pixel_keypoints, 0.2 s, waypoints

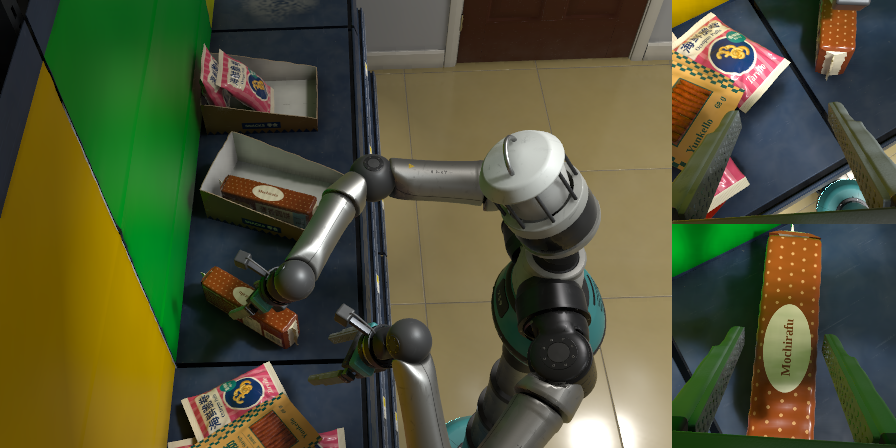R -173 147 1591, -45 22 87, 56 -68 47, 67. L -17 234 1420, -56 25 79, 40 -75 52, 75. Camera 2643, -3 -58 -81

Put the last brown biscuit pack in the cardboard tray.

R432603513396640512422593512 L530686500
